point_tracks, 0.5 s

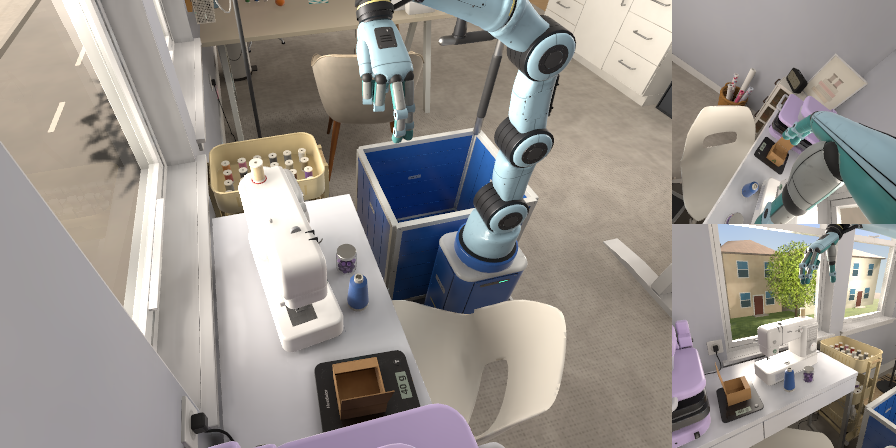R 105 -214 796, 2 68 73, 24 71 -67, 114, tips 18 -13 147, 28 124 148, 7 125 149, -12 47 80, -26 46 75. Camera 952, -2 -68 -73
0: (395.0, 51.1, 0.708)
1: (378.8, 95.1, 0.840)
2: (401.5, 131.8, 0.751)
3: (0.018, -0.013, 0.147)
4: (0.028, 0.124, 0.148)
5: (0.007, 0.125, 0.149)
6: (-0.012, 0.047, 0.080)
7: (-0.026, 0.046, 0.075)

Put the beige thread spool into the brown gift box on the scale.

0: (370.8, 55.8, 0.724)
1: (363.3, 100.4, 0.851)
2: (376.1, 132.2, 0.772)
3: (0.018, -0.001, 0.148)
4: (0.028, 0.109, 0.149)
5: (0.007, 0.112, 0.149)
6: (-0.012, 0.048, 0.078)
7: (-0.025, 0.046, 0.071)
